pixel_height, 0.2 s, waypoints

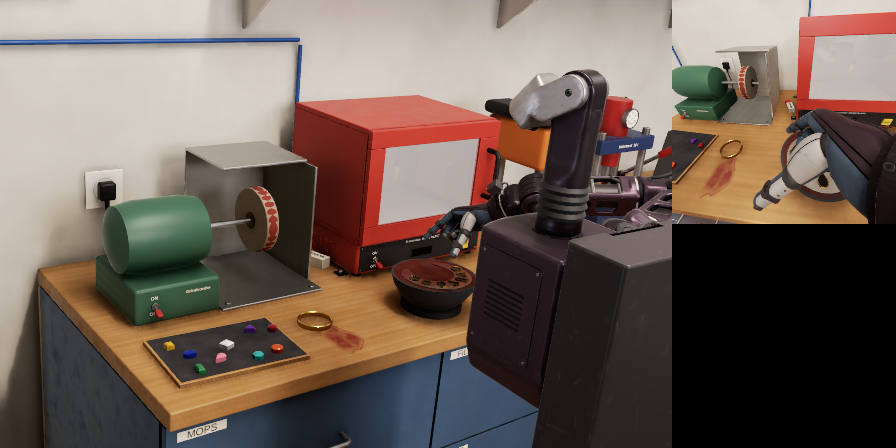R 243 552 1518, -61 74 -27, -40 0 92, 61, tips 13 -11 103, 13 89 104, 5 36 63, -9 34 56, -18 32 50. Base. Camera 733, 3 33 94, 100 -8 0

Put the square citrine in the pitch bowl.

R440243181t500500500i501500500m500500500r500500500l500500500 B505610462
